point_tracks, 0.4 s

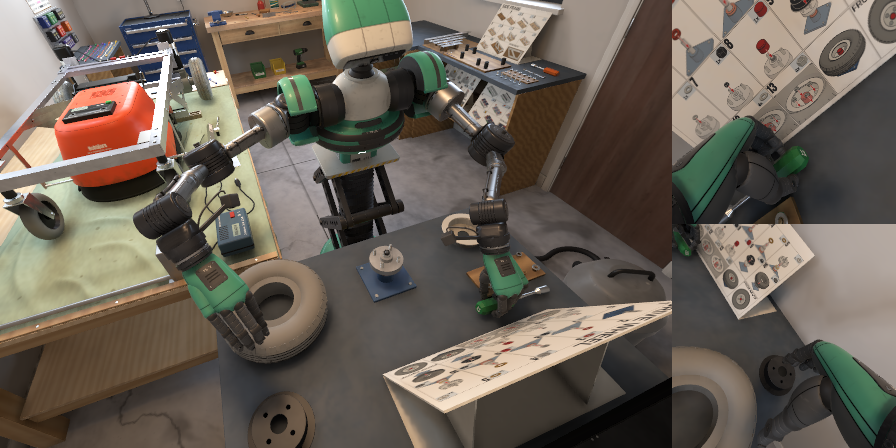R -166 165 571, 7 72 69, 73 43 -53, 96, tips 15 -10 124, 21 99 126, 4 104 126, -12 104 122, -28 102 103. L 357 187 729, 9 72 68, -26 -65 72, 14, tips 15 -27 125, 15 -69 125, 7 -43 71, -10 -40 63, -21 -40 57. Base. Camera 690, -7 -72 -69
0: (222.7, 273.2, 0.489)
1: (226.3, 295.8, 0.602)
2: (263.0, 333.2, 0.540)
3: (0.015, -0.010, 0.124)
4: (0.021, 0.099, 0.126)
5: (0.004, 0.104, 0.126)
6: (-0.012, 0.104, 0.122)
7: (-0.028, 0.102, 0.103)
10: (503.0, 271.5, 0.646)
11: (484.4, 297.3, 0.741)
12: (493.4, 309.6, 0.716)
13: (0.015, -0.027, 0.125)
14: (0.015, -0.069, 0.125)
15: (0.007, -0.043, 0.071)
16: (-0.010, -0.040, 0.063)
17: (-0.021, -0.040, 0.057)
base: (0.000, 0.000, 0.000)

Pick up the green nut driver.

0: (222.7, 273.0, 0.489)
1: (226.2, 295.7, 0.602)
2: (263.0, 333.1, 0.540)
3: (0.015, -0.010, 0.123)
4: (0.021, 0.103, 0.125)
10: (513.1, 255.8, 0.615)
11: (494.8, 284.7, 0.709)
12: (503.4, 295.7, 0.687)
13: (0.015, -0.029, 0.124)
14: (0.015, -0.066, 0.124)
15: (0.007, -0.043, 0.070)
